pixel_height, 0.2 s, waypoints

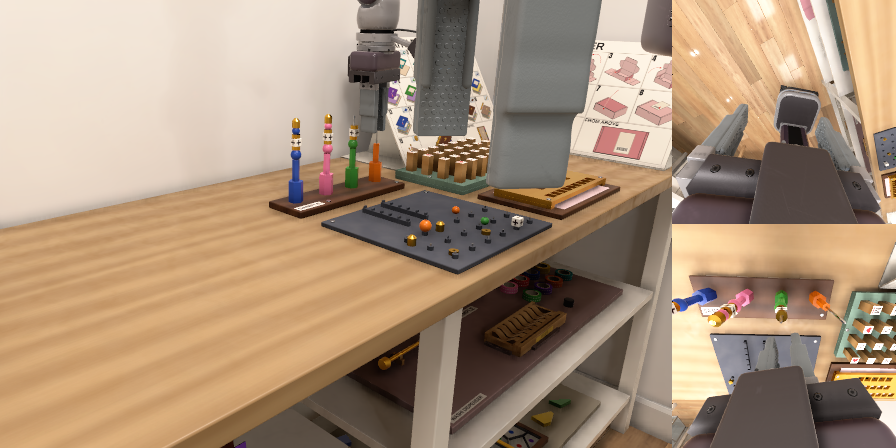R 69 179 1034, 0 100 0, 53 0 85, 20. L 66 49 273, 0 100 0, -15 0 99, 94. Base. Camera 303, 1 33 94, 100 -3 0

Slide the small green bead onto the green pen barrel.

R388133113500483500500 L476129254500500500500 B500500500
